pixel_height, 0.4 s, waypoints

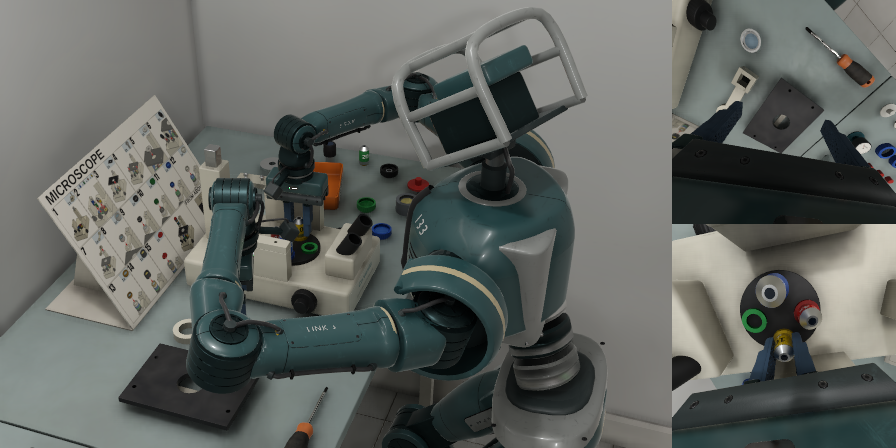R -87 1060 1536, 0 100 0, -96 0 27, 23. L -167 981 1198, -1 100 0, 6 0 -100, 110. Base. Camera 1161, -1 56 83, 100 1 0

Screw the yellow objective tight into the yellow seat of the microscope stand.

R297227101501510500477 L240305180 B500500500
